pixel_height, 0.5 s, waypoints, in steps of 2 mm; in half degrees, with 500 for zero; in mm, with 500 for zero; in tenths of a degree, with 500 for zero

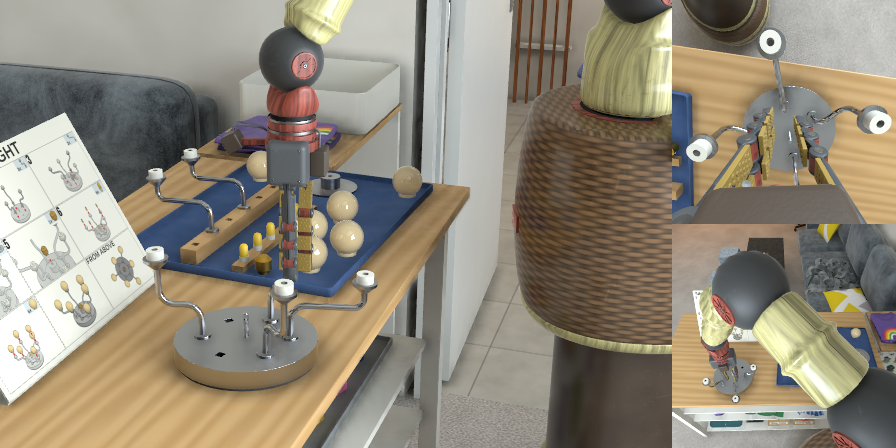R -56 597 1393, 0 100 -1, -14 -1 -99, 26. Base. Camera 1602, 0 36 93, 100 0 0

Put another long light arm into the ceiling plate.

R279190536501579500500 B500500500
